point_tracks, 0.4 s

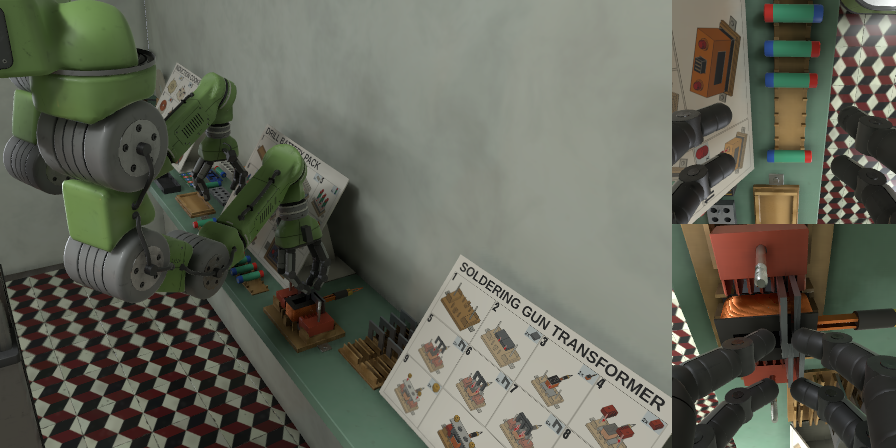R -59 126 1227, 17 95 27, 85 -28 45, 10, tips 18 -13 146, 18 13 147, -18 12 146, -18 -12 146. L -294 -85 1480, -6 88 47, -86 20 -48, 66, tips 18 41 146, 18 -41 146, -18 -41 146, -18 41 147. Base. Camera 787, 6 -88 -47
0: (296.3, 228.7, 1.195)
1: (300.7, 285.0, 1.221)
2: (312.9, 280.5, 1.234)
3: (0.018, -0.013, 0.146)
4: (0.018, 0.013, 0.147)
5: (-0.018, 0.012, 0.146)
6: (-0.018, -0.012, 0.146)
10: (217.6, 145.0, 1.424)
11: (203.0, 192.5, 1.460)
12: (235.1, 186.7, 1.501)
13: (0.018, 0.041, 0.146)
14: (0.018, -0.041, 0.146)
15: (-0.018, -0.041, 0.146)
16: (-0.018, 0.041, 0.147)
base: (0.000, 0.000, 0.000)

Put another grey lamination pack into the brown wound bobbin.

0: (309.6, 228.0, 1.165)
1: (314.4, 284.0, 1.200)
2: (326.7, 278.8, 1.213)
3: (0.018, -0.013, 0.147)
4: (0.018, 0.013, 0.146)
5: (-0.018, 0.012, 0.147)
6: (-0.018, -0.013, 0.147)
10: (217.5, 145.0, 1.424)
11: (202.8, 192.5, 1.460)
12: (235.2, 186.7, 1.501)
